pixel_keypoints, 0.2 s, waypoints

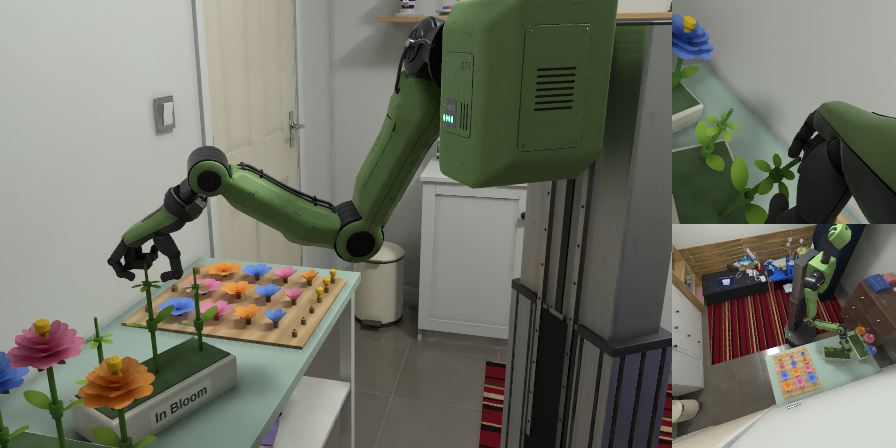R -318 99 1030, -4 94 33, -100 -4 -1, 26, tips 16 18 106, 16 75 108, 6 44 74, -10 40 66. Base. Camera 643, -1 -95 -30

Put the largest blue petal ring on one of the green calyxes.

R307473495325574495300573496t500500500i500500500m500500499r500500500 B500500500
